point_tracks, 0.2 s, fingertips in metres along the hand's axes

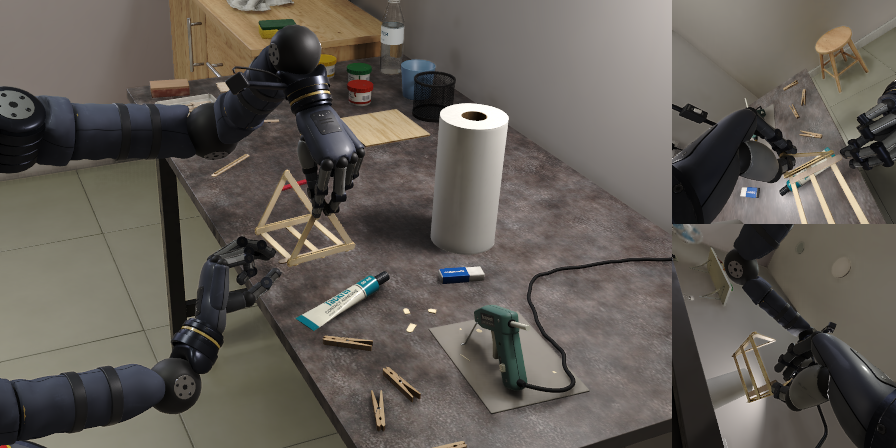R -97 59 1332, 84 -32 44, -40 -91 10, 13, tips 15 33 124, 23 61 125, 6 61 125, -10 41 65, -21 39 60. L -20 -25 1314, -3 89 45, -53 -40 75, 0, tips 15 -37 124, 24 -49 125, 7 -51 125, -10 -43 56, -22 -42 51. Camera 789, 2 -87 -49
0: (190.9, 293.8, 1.280)
1: (271.8, 274.8, 1.330)
2: (262.7, 253.5, 1.334)
3 thumb: (0.015, 0.033, 0.124)
4 index: (0.023, 0.061, 0.125)
5 middle: (0.006, 0.061, 0.125)
6 ring: (-0.010, 0.041, 0.065)
7 little: (-0.021, 0.039, 0.060)
10: (322.3, 125.3, 1.260)
11: (317.0, 202.6, 1.321)
12: (324.3, 208.0, 1.306)
13 thumb: (0.015, -0.037, 0.124)
14 index: (0.024, -0.049, 0.125)
15 middle: (0.007, -0.051, 0.125)
16 ring: (-0.010, -0.043, 0.056)
17 little: (-0.022, -0.042, 0.051)

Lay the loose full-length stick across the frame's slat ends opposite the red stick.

0: (175.8, 298.4, 1.270)
1: (257.8, 279.1, 1.320)
2: (248.6, 257.4, 1.324)
6 ring: (-0.010, 0.040, 0.066)
7 little: (-0.021, 0.039, 0.059)
10: (322.3, 125.2, 1.259)
11: (317.0, 202.5, 1.321)
12: (324.3, 207.9, 1.306)
13 thumb: (0.017, -0.052, 0.119)
14 index: (0.023, -0.045, 0.124)
15 middle: (0.006, -0.044, 0.121)
16 ring: (-0.010, -0.043, 0.055)
